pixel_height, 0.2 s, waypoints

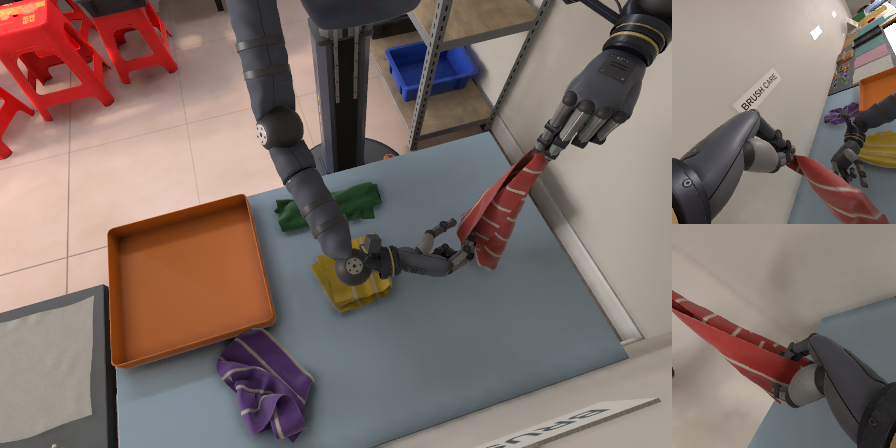R 221 697 333, 69 0 72, 72 0 -69, 24, tips 14 27 125, 24 67 126, 6 67 126, -10 40 66, -21 39 60. L 282 449 342, -26 91 -33, 56 42 71, 0, tips 14 -39 125, 23 -46 124, 5 -47 126, -10 -43 56, -22 -42 50. Base. Camera 847, -3 89 45, 100 3 0

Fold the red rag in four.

R458231150500502500501t500500500i500500500m500499500r500500500l500500500 L546147399500501500501t502481493i499504498m501507495r499501500l500500500 B500500500
